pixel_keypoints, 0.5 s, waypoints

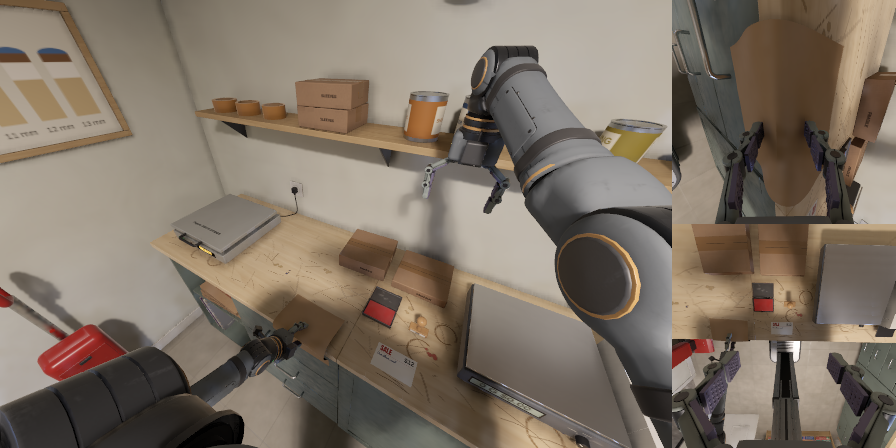R 250 -43 473, 0 80 59, 87 30 -40, 106. L -124 384 776, 36 20 91, 35 -93 7, 55. Camera 764, 0 -80 -60

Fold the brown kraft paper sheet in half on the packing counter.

R638383502 L444678510468645509460680508
